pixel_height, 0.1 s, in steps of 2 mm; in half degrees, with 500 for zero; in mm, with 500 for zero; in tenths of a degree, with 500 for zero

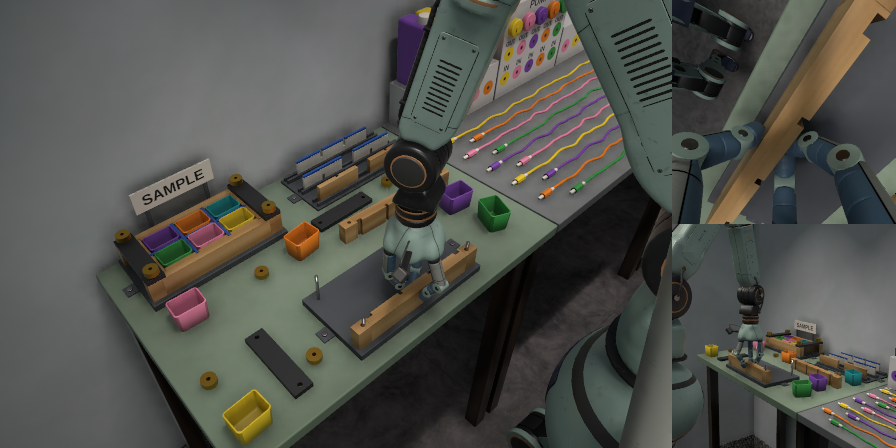R 91 670 589, 1 100 -1, -66 1 75, 10, tips 0 -25 146, 4 4 145, -6 4 145. Base. Camera 1496, -3 67 74, 100 5 0

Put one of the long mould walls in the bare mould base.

R411284413500499500498t500508496i490494493m510494493
